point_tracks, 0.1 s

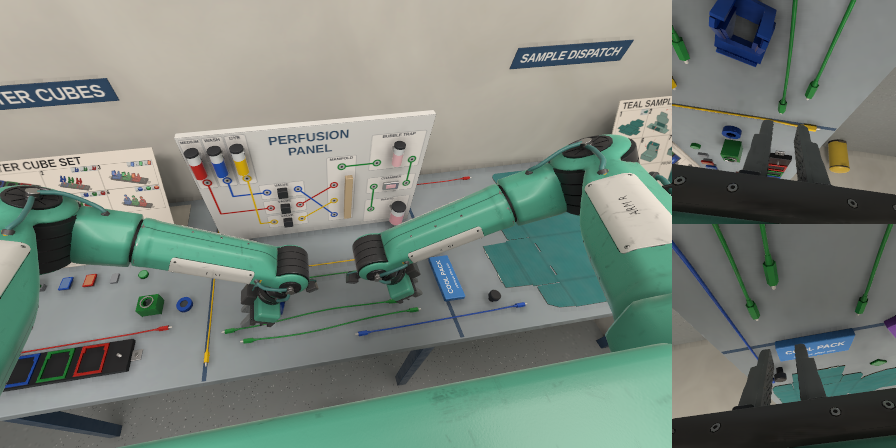R 190 152 754, 57 42 70, -17 -78 60, 22. L -202 208 706, -56 59 58, 16 77 -62, 22. Base. Camera 761, 0 -63 -78
0: (391.5, 270.0, 0.669)
1: (416.4, 293.5, 0.741)
2: (410.8, 277.8, 0.767)
10: (268.8, 290.1, 0.636)
11: (245.7, 323.6, 0.693)
12: (246.1, 305.9, 0.719)
base: (0.000, 0.000, 0.000)

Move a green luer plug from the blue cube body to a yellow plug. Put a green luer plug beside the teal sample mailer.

0: (391.0, 245.8, 0.686)
1: (415.5, 271.1, 0.758)
2: (410.1, 256.4, 0.783)
10: (271.7, 264.9, 0.654)
11: (248.8, 299.7, 0.710)
12: (249.2, 283.3, 0.737)
